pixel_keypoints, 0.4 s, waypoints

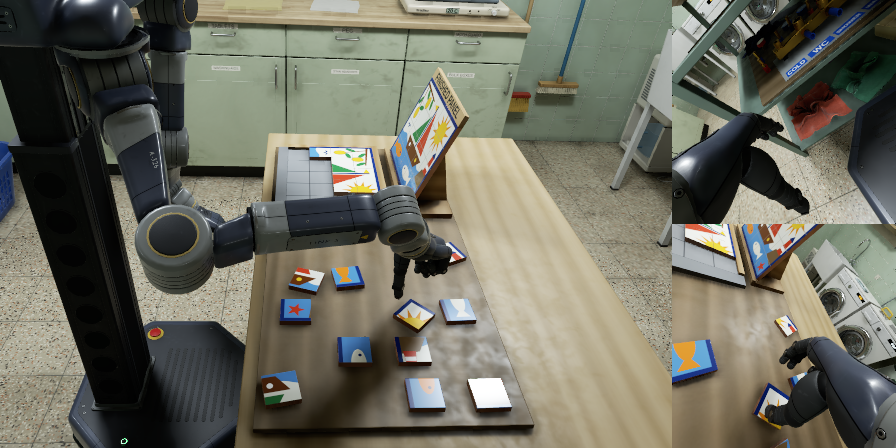R 134 100 971, -5 81 59, 62 -44 65, 63, tips 15 8 124, 24 86 125, 6 86 125, -10 40 66, -21 39 59. L -368 72 1632, -5 81 59, -100 -1 -7, 96, tips 15 12 123, 21 -106 124, 4 -106 125, -13 -107 122, -28 -104 102. Base. Camera 1541, 5 -81 -59

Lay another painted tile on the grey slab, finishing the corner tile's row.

R589528486565628485594591487t500499500i500499500m500499500r500500500l500501499 L373486500357534500396535500 B500500500
